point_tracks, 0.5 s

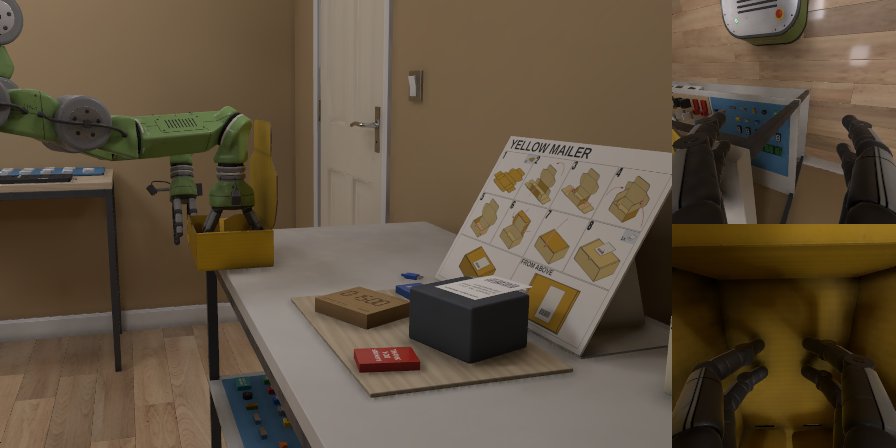R -217 55 1474, -1 98 18, -96 4 -27, 41, tips 18 -29 147, 18 28 147, -18 28 147, -18 -28 147. L -384 30 1792, 9 98 -15, -26 17 95, 126, tips 19 73 147, 18 -73 147, -18 -73 147, -18 73 146. Base. Camera 1123, 0 -98 -18
0: (230.4, 192.5, 1.452)
1: (246.0, 248.3, 1.483)
2: (217.0, 249.9, 1.466)
3: (0.018, -0.029, 0.147)
4: (0.018, 0.028, 0.147)
5: (-0.018, 0.028, 0.147)
6: (-0.018, -0.028, 0.147)
10: (182.0, 188.7, 1.810)
11: (183.2, 238.8, 1.861)
12: (186.4, 230.2, 1.722)
13: (0.019, 0.073, 0.147)
14: (0.018, -0.073, 0.147)
15: (-0.018, -0.073, 0.147)
16: (-0.018, 0.073, 0.146)
base: (0.000, 0.000, 0.000)

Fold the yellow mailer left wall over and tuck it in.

0: (229.6, 198.0, 1.453)
1: (244.6, 253.6, 1.484)
2: (217.4, 255.3, 1.468)
3: (0.018, -0.028, 0.147)
4: (0.018, 0.026, 0.148)
6: (-0.018, -0.030, 0.148)
10: (182.4, 177.4, 1.797)
11: (183.5, 228.2, 1.848)
12: (186.7, 218.5, 1.709)
13: (0.019, 0.072, 0.146)
14: (0.018, -0.073, 0.146)
15: (-0.018, -0.074, 0.146)
16: (-0.018, 0.073, 0.147)
